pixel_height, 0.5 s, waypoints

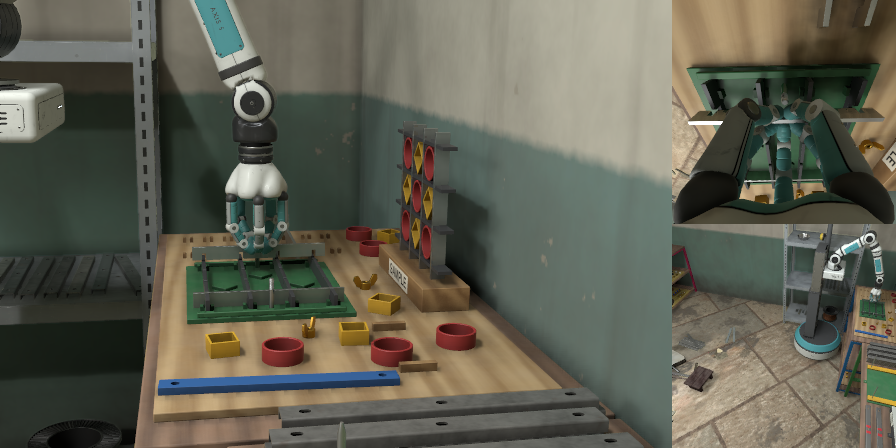R -132 348 1417, 1 100 1, 71 0 -71, 5, tips 0 -13 145, 12 -5 145, 6 10 145, -4 5 141, -12 -2 145. Base. Camera 414, 0 21 98, 100 -1 0

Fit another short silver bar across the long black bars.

R257257045500500500495t499517489i487513490m495482489r507491493l518495491 B500500500
